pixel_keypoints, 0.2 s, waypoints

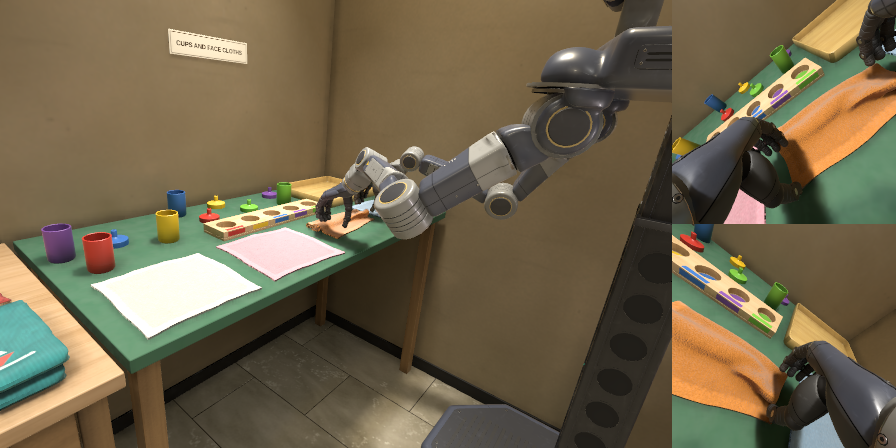R 104 -69 1323, -23 89 39, -74 -42 52, 50, tips 15 14 125, 21 79 125, 4 80 125, -13 80 122, -27 82 109. L 0 -12 1154, -8 92 39, 76 31 -57, 54, tips 15 -12 124, 21 -81 125, 4 -81 125, -13 -82 122, -27 -84 109. Base. Camera 417, 7 -94 -33

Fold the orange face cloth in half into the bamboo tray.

R540427498536480504519463505t500500500i500500500m500500500r500500500l500500500 L503440502510502499489489504t500501500i500500500m500500500r500500500l500500500
